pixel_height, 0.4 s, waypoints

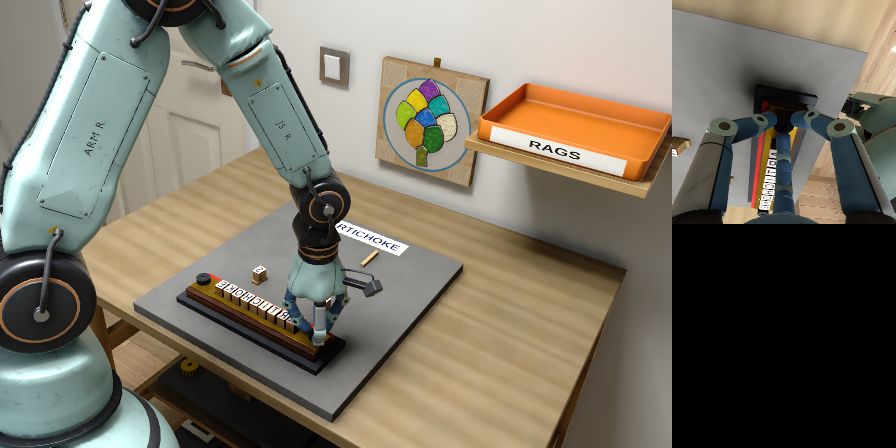R -8 665 742, 0 100 0, -80 0 -60, 19, tips 0 -18 145, 15 9 146, -15 8 145. Base. Camera 739, 2 53 85, 100 -4 0

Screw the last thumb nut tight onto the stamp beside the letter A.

R316329074500477500502t500498500i502501500m498501500 B500500500
